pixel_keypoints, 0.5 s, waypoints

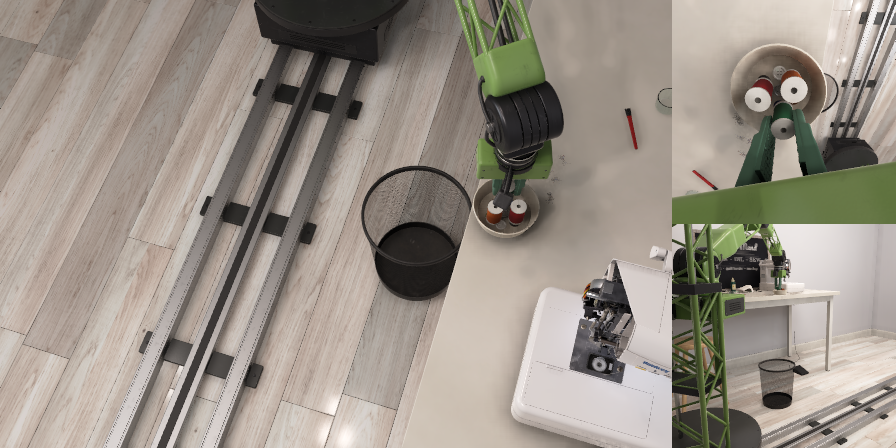R 285 -56 1427, 8 40 91, -100 -1 9, 23. Base. Camera 2062, -8 -44 -89

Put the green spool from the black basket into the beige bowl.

R675406510684455509650455510 B500500500
